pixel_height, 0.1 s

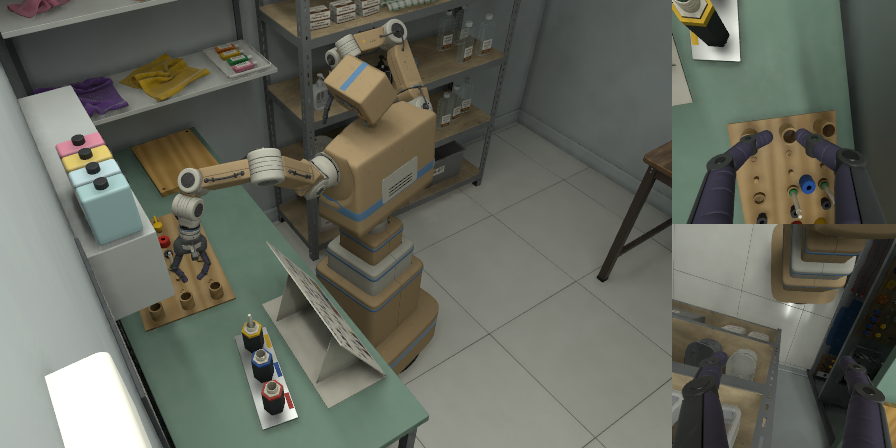R 0 1162 1891, 0 100 0, -68 0 -73, 126, tips 0 -74 146, 0 74 147. L -429 1226 1098, -9 97 -20, -91 -17 -39, 25, tips 0 21 146, 0 -21 147. Base. Camera 1400, 0 68 73, 100 1 0

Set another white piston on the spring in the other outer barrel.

R337112238500500500500i500500500 L177270162489535502499t500500500i500500501 B500500500
